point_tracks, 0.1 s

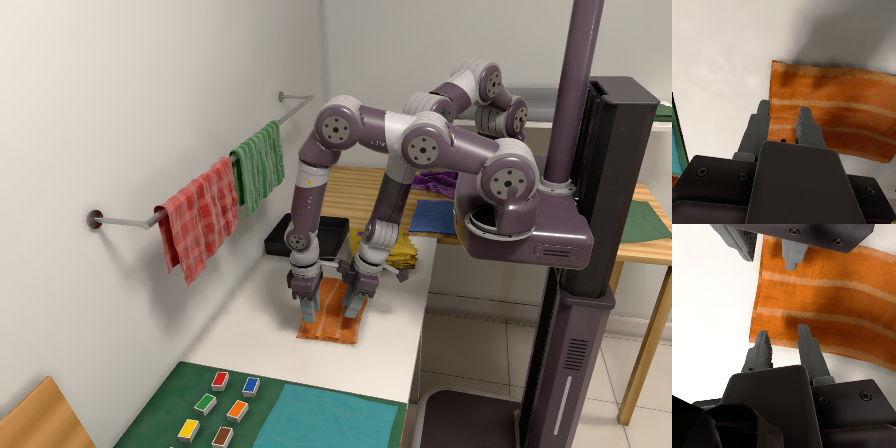R 34 204 1157, -30 83 47, -14 -53 84, 32. L -60 215 1153, 8 87 49, 24 -49 84, 32. Base. Camera 1565, -5 -88 -48
0: (365.0, 267.8, 1.100)
1: (350.5, 313.2, 1.135)
2: (347.0, 298.9, 1.179)
10: (305.4, 270.8, 1.094)
11: (313.6, 304.3, 1.174)
12: (307.7, 318.0, 1.131)
base: (0.000, 0.000, 0.000)

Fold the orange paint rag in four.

0: (365.1, 268.1, 1.098)
1: (350.4, 313.4, 1.134)
2: (347.0, 299.0, 1.177)
10: (306.3, 270.8, 1.097)
11: (313.4, 304.9, 1.176)
12: (307.3, 318.3, 1.132)
